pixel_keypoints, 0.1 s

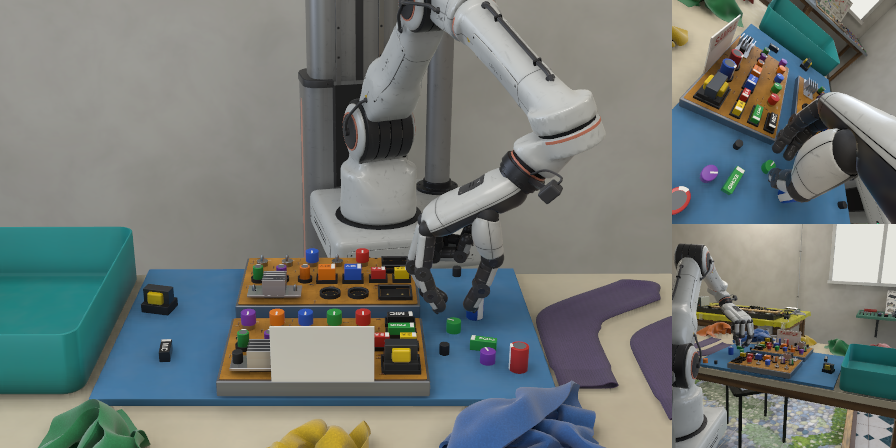R 169 104 1403, 1 92 38, -98 -7 19, 22, tips 21 45 177, 34 88 178, 9 88 178, -14 57 94, -30 55 84. Base. Camera 684, -1 -93 -37

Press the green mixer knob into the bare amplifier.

R621498503634617501601613502t500500500i500500500m500500500r500500499l500500500 B500500500
